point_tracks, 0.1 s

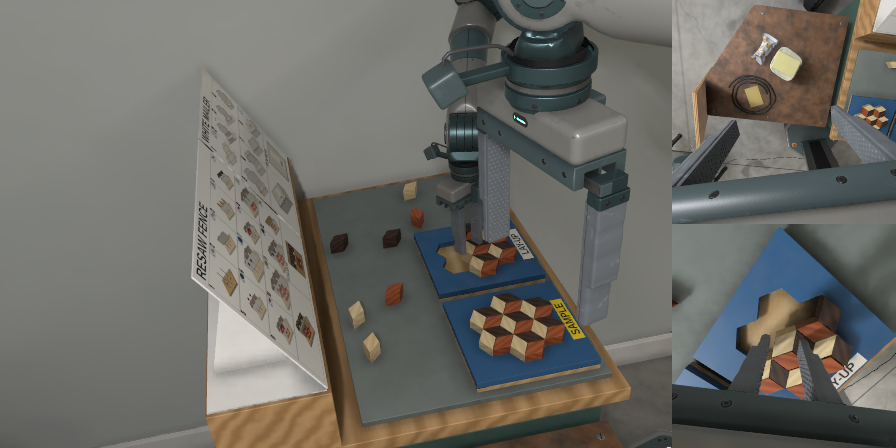R 279 39 1479, 13 82 56, 78 -43 46, 39. L 184 36 633, 13 82 56, -39 -47 79, 128. Base. Camera 955, -13 -82 -56
0: (466.0, 193.2, 1.412)
1: (457.6, 247.6, 1.466)
2: (477.0, 235.2, 1.493)
10: (543.7, 145.7, 0.566)
11: (492.8, 224.1, 0.692)
12: (594.9, 310.0, 0.575)
base: (0.000, 0.000, 0.000)

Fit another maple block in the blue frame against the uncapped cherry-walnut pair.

0: (465.3, 191.3, 1.413)
1: (456.9, 245.7, 1.466)
2: (476.5, 233.5, 1.493)
10: (543.9, 145.7, 0.566)
11: (493.0, 223.9, 0.692)
12: (595.0, 310.0, 0.575)
